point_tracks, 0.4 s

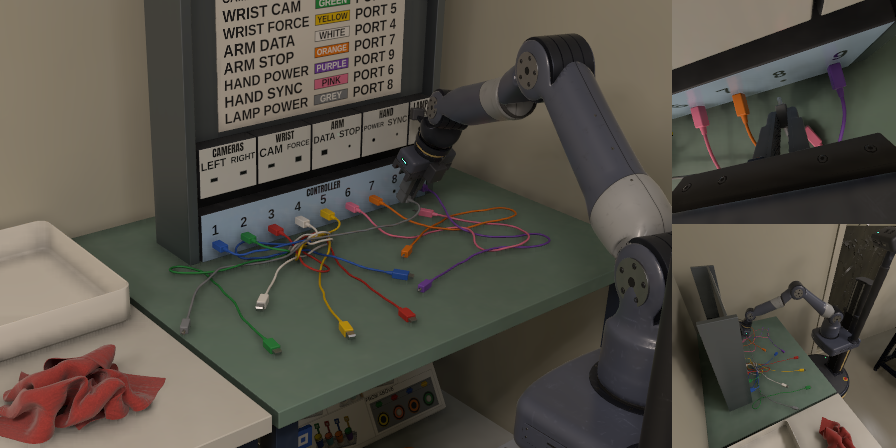R 138 -58 1999, -31 67 68, 78 -23 58, 12. Base. Camera 795, 2 -91 -40
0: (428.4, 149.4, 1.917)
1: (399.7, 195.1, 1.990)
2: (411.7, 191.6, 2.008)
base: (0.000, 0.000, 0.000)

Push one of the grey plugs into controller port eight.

0: (428.1, 148.5, 1.922)
1: (401.7, 193.6, 1.997)
2: (409.3, 191.3, 2.009)
